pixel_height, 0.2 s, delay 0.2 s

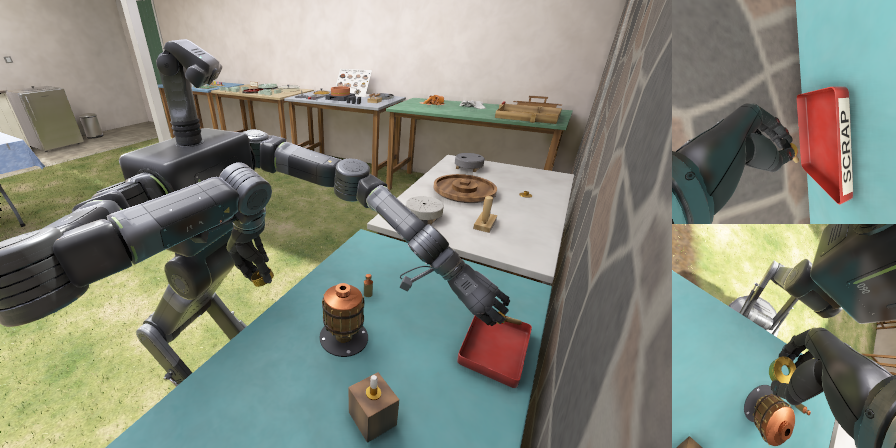R -173 455 594, 36 93 -9, -69 33 65, 37, tips 14 22 124, 21 73 125, 4 75 125, -12 68 122, -27 71 109. L 345 589 604, 67 72 16, -23 0 97, 7, tips 15 -35 124, 21 -57 125, 4 -57 126, -12 -51 122, -28 -53 109. Base. Camera 688, -1 49 87, 100 2 0

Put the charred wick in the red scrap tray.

R259275233500500500485t503526493i499482495m501489496r500500500l500500500 L490317093500500500493t500494498i500502499m500503499r500500500l500500500 B500500500
